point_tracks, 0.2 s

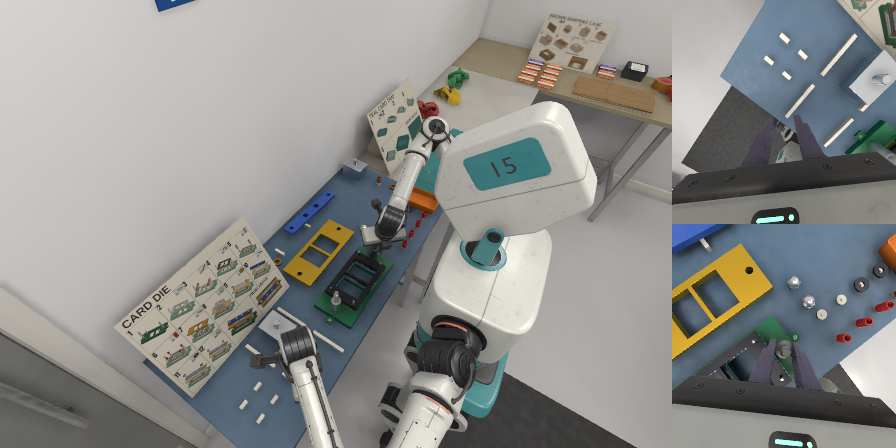R 135 89 1184, -8 40 91, 98 -14 15, 29. L -78 400 838, -2 66 75, -23 -73 64, 38. Base. Camera 1896, 2 -66 -75
0: (380.7, 236.1, 1.074)
1: (367.0, 249.8, 1.180)
2: (380.5, 247.7, 1.187)
10: (300.4, 369.4, 0.748)
11: (301.2, 374.0, 0.856)
12: (305.3, 398.3, 0.820)
base: (0.000, 0.000, 0.000)

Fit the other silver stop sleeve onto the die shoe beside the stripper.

0: (380.6, 236.3, 1.075)
1: (364.8, 250.4, 1.180)
2: (382.5, 247.6, 1.189)
10: (300.6, 369.5, 0.748)
11: (301.4, 374.1, 0.856)
12: (305.5, 398.4, 0.820)
